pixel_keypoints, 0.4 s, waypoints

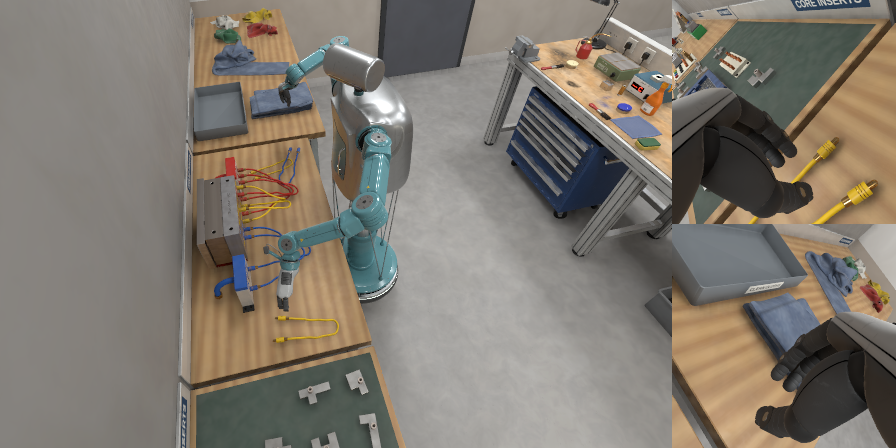R -257 -630 1948, 2 65 76, -56 -62 55, 28, tips 15 26 124, 21 68 125, 4 68 125. L -178 266 1303, -6 66 75, 3 -75 66, 28, tips 15 -26 125, 21 -68 126, 4 -68 125. Base. Camera 1305, -2 -65 -76

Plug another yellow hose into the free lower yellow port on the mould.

R447285500t500500500i500500500m500500500 L448615580450631573448648575
